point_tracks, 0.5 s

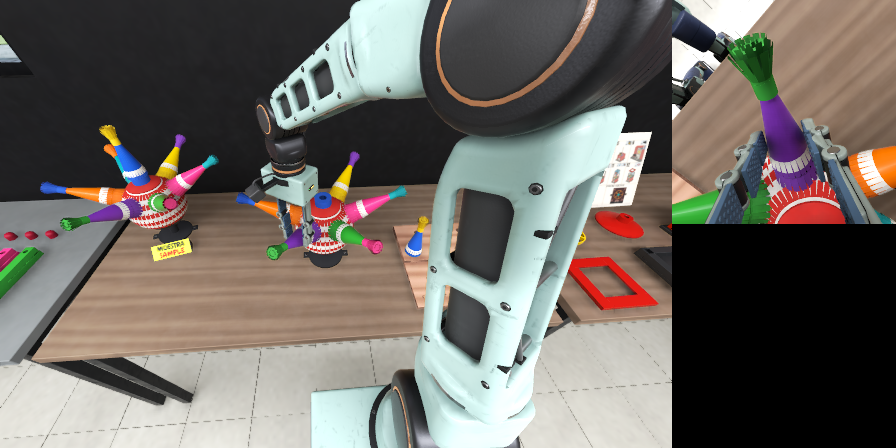R -94 24 602, -2 72 69, -89 -33 31, 43. Base. Camera 661, 0 -70 -71
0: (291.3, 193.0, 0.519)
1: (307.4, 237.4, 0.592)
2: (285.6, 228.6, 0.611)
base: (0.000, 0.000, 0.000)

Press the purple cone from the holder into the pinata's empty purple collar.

0: (294.6, 192.0, 0.530)
1: (309.7, 235.5, 0.604)
2: (288.9, 227.2, 0.622)
base: (0.000, 0.000, 0.001)
